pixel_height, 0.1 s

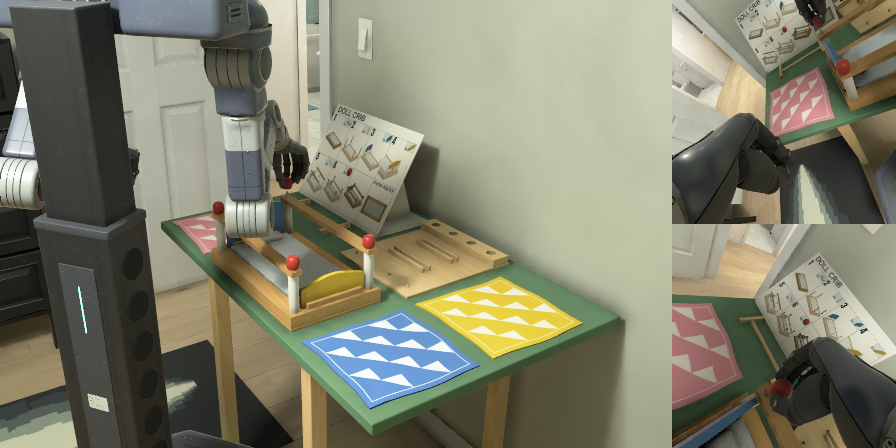R -132 602 1677, 3 100 7, 38 -7 92, 19, tips 15 30 124, 21 63 126, 4 64 125, -12 58 122, -28 61 109. L -505 582 1585, 0 100 0, -66 0 -75, 0, tips 13 -42 123, 22 -49 125, 3 -50 125, -13 -51 121, -28 -53 109. Base. Camera 783, 0 40 92, 100 0 0

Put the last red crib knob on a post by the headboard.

R284180179500500500485t500513496i500493498m501495498r500500500l500500500 L127186200500500500501t501497500i500498500m500501500r500499500l500500500 B500500500
